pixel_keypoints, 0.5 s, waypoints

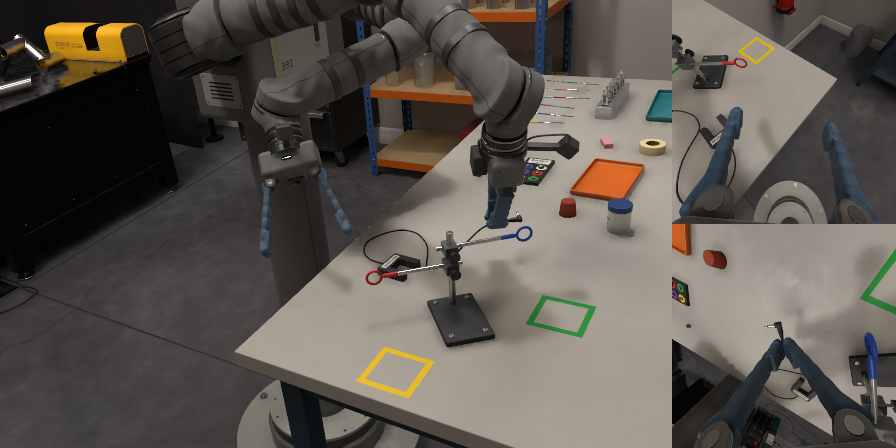R 261 -9 1090, 11 67 74, 2 74 -67, 0. L -49 26 1101, 21 94 -27, -96 24 11, 124. Camera 617, -12 -88 -47

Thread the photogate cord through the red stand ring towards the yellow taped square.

R620415499622484500614495506 L456422500
